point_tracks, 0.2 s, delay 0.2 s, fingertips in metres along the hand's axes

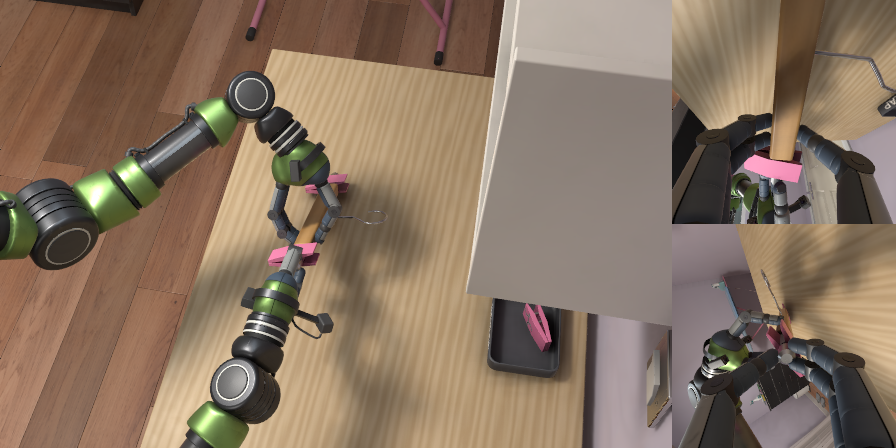R -63 62 1345, 18 -44 88, -23 85 48, 8, tips 0 -13 144, 12 13 145, -12 11 146. L -47 17 1422, 7 94 34, 98 -1 -19, 22, tips 0 20 145, 12 -18 146, -12 -19 146. Base. Camera 1308, -1 -57 -82
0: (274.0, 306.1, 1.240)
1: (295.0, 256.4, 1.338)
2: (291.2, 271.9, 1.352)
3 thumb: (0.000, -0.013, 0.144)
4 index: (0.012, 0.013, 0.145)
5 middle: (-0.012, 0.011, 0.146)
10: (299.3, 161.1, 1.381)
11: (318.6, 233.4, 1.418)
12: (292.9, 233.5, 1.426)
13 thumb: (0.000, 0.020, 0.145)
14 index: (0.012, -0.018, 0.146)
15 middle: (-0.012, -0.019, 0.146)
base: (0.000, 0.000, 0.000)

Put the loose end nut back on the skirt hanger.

0: (273.7, 306.2, 1.240)
1: (295.0, 258.2, 1.339)
2: (291.1, 268.7, 1.349)
3 thumb: (0.000, -0.004, 0.141)
4 index: (0.012, 0.005, 0.143)
5 middle: (-0.012, 0.004, 0.144)
10: (299.1, 160.4, 1.380)
11: (314.0, 232.8, 1.418)
12: (297.3, 232.9, 1.424)
13 thumb: (0.000, 0.000, 0.136)
14 index: (0.012, 0.001, 0.137)
15 middle: (-0.012, -0.002, 0.139)
